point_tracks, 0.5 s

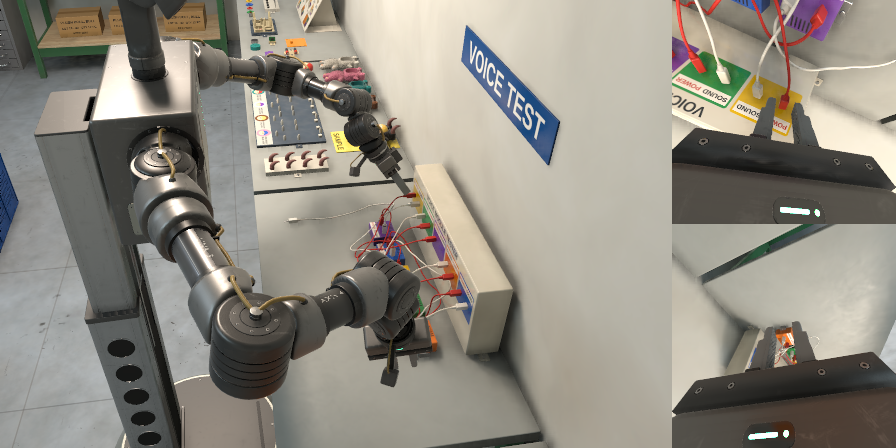R 125 253 1116, 20 58 79, -98 17 12, 24. L 189 -100 1687, 58 72 39, -15 -38 92, 24. Base. Camera 1086, 0 -80 -60
0: (395.1, 331.6, 1.021)
1: (414.8, 358.2, 1.113)
2: (391.2, 361.6, 1.118)
10: (379.1, 154.3, 1.640)
11: (400.9, 184.5, 1.707)
12: (404.8, 189.6, 1.667)
base: (0.000, 0.000, 0.000)

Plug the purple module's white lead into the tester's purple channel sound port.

0: (394.5, 331.3, 1.021)
1: (414.4, 358.0, 1.113)
2: (390.8, 361.4, 1.118)
10: (358.0, 144.0, 1.634)
11: (376.4, 177.2, 1.703)
12: (369.3, 185.7, 1.675)
